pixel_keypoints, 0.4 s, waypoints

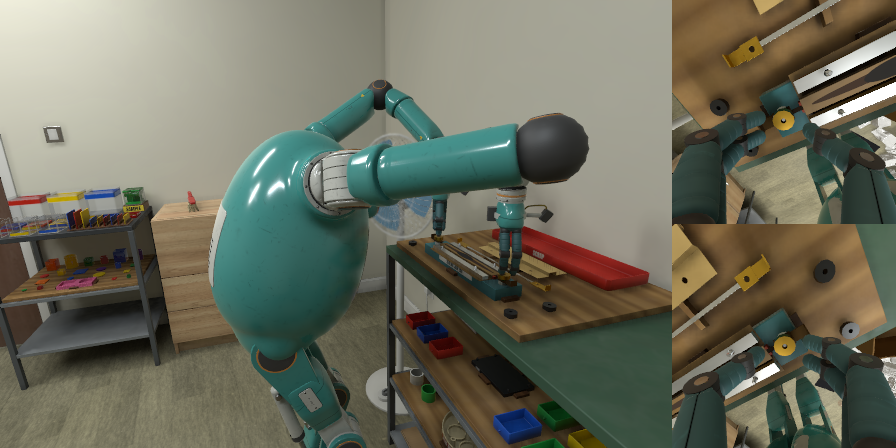R 387 90 861, 5 96 28, -26 28 -92, 40, tips 0 -29 146, 12 28 147, -12 28 146. L 311 12 1140, 4 96 28, -26 29 -92, 39, tips 0 29 145, 12 -28 146, -12 -27 146. Base. Camera 1280, -4 -96 -28

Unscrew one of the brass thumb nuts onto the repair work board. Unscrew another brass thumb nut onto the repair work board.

R671483502665552498668565506t500502500i500498500m500498500 L603447501601510504601502497t500498500i500502500m500501500 B500500500
